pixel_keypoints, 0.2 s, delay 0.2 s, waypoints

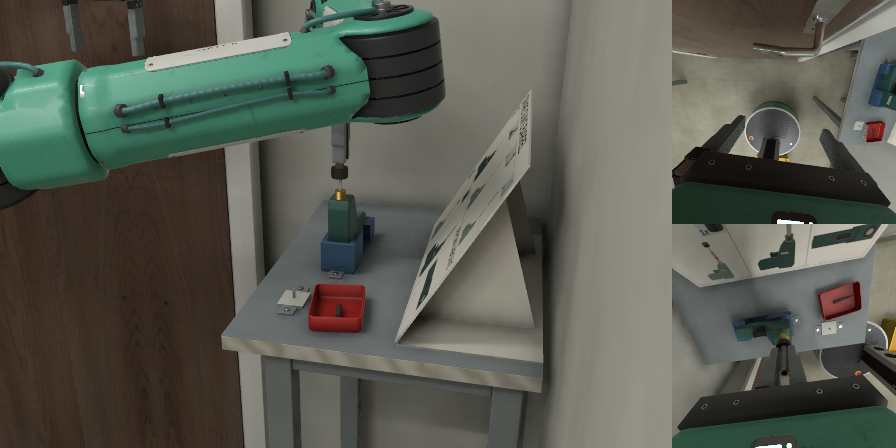R 7 -109 1133, 0 92 38, -23 37 -90, 12. L -371 -289 1190, 0 92 38, 92 14 -35, 110. Base. Camera 529, -1 -92 -38

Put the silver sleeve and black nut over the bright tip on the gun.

R504287503505400499502406508 L262129500305237500240230500 B499501500
